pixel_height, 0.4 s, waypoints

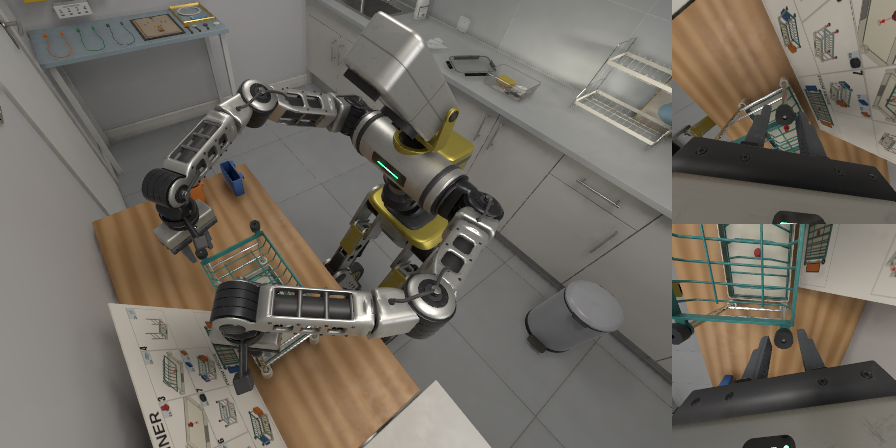R -274 632 386, 0 100 0, -59 0 -81, 36. L -111 633 171, 0 100 0, -100 0 8, 36. Base. Camera 852, 5 79 60, 100 -7 0

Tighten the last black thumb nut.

R198239259500462500500 L257338257500469500500
